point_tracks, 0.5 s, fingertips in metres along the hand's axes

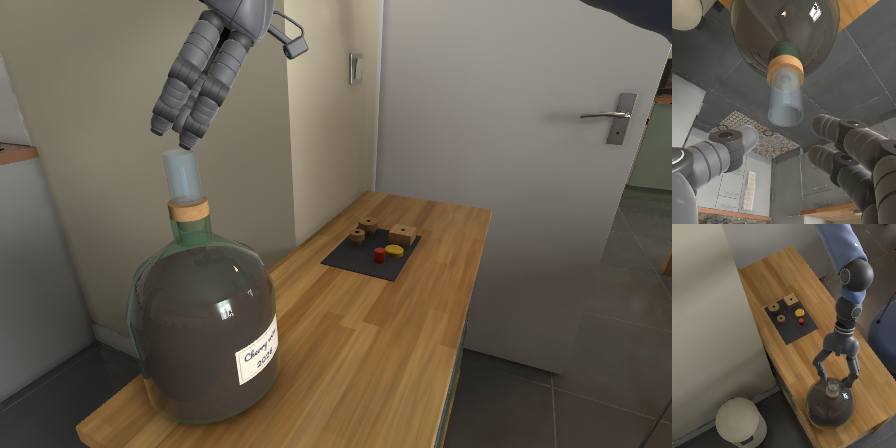R -178 -121 429, -52 84 16, 30 35 -89, 46, tips 0 -35 177, 15 34 178, -15 34 178. Base. Camera 1171, 0 -91 -41
0: (230.1, 22.7, 0.409)
1: (182.7, 115.9, 0.458)
2: (178.6, 121.9, 0.399)
3 thumb: (0.000, -0.035, 0.177)
4 index: (0.015, 0.034, 0.178)
5 middle: (-0.015, 0.034, 0.178)
base: (0.000, 0.000, 0.000)

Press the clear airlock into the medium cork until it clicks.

0: (226.6, 23.5, 0.409)
1: (181.6, 118.2, 0.455)
2: (178.0, 123.8, 0.405)
3 thumb: (0.000, -0.030, 0.177)
4 index: (0.015, 0.029, 0.178)
5 middle: (-0.015, 0.029, 0.178)
